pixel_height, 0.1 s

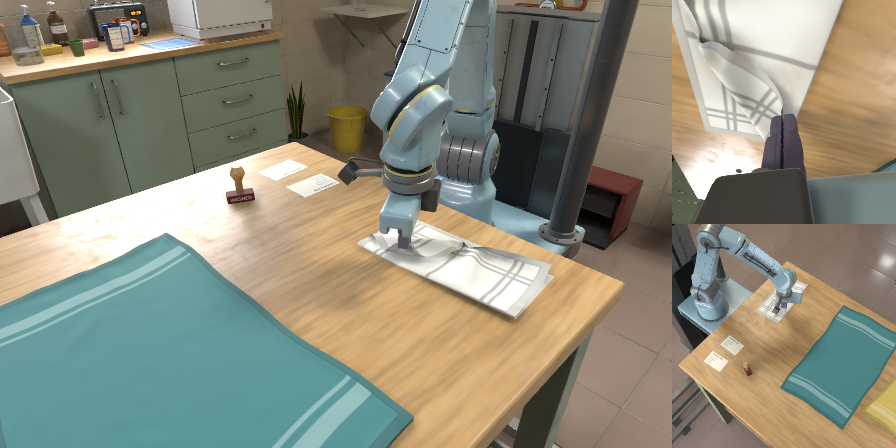R 94 376 582, 2 100 4, -32 4 -95, 0. Base. Camera 415, -1 52 86, 100 2 0

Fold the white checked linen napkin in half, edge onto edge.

R405219054491493503499 B500500500
